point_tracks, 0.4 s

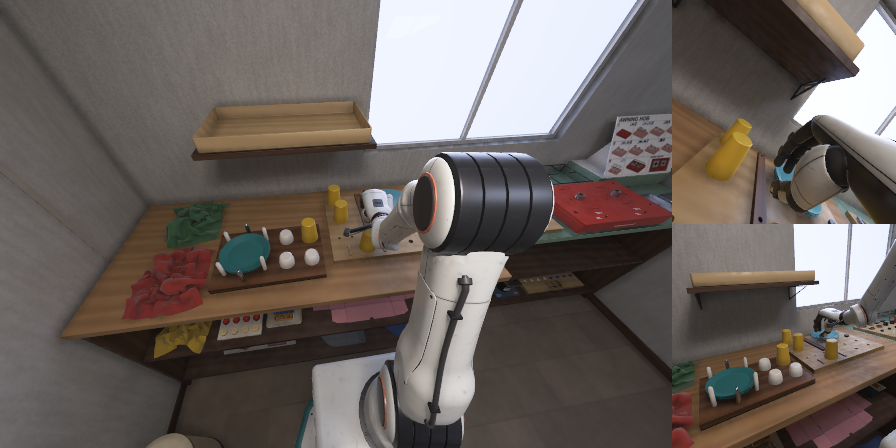R 122 -54 918, -1 18 98, -1 -98 18, 21, tips 21 46 177, 33 88 178, 9 88 178, -14 57 94, -30 55 85. Base. Head -8 45. Camera 1590, 0 -71 -70
0: (369.5, 201.8, 0.800)
1: (365.0, 214.7, 0.915)
2: (364.7, 205.1, 0.922)
3: (0.021, 0.046, 0.177)
4: (0.033, 0.088, 0.178)
5: (0.009, 0.088, 0.178)
6: (-0.014, 0.057, 0.094)
7: (-0.030, 0.055, 0.085)
base: (0.000, 0.000, 0.000)
head: (-0.141, 0.780)

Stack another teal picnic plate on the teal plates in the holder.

0: (393.5, 199.8, 0.840)
1: (386.0, 211.5, 0.956)
2: (385.4, 202.1, 0.962)
